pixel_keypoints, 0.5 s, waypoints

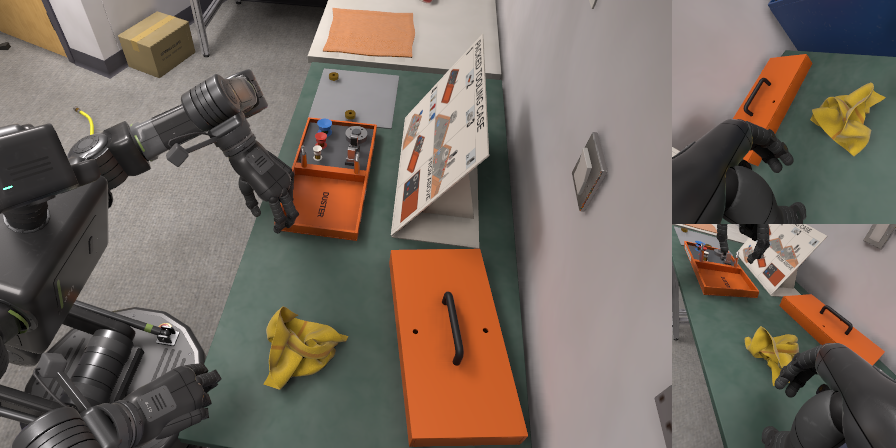R -225 254 743, -3 38 93, 83 -51 24, 40, tips 15 19 124, 24 74 125, 6 74 125, -10 40 66, -21 39 60. L -122 -12 896, 0 64 77, -82 -44 36, 40, tips 15 -19 125, 23 -74 126, 6 -75 126, -10 -40 66, -21 -39 60. Base. Camera 862, 0 -64 -77

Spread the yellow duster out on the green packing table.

R338602619342683567371639590t500499500i500500500m500500500r500501500l501500500 L424417501420479500444499502t500501500i501500500r500500500l500500500 B500500500
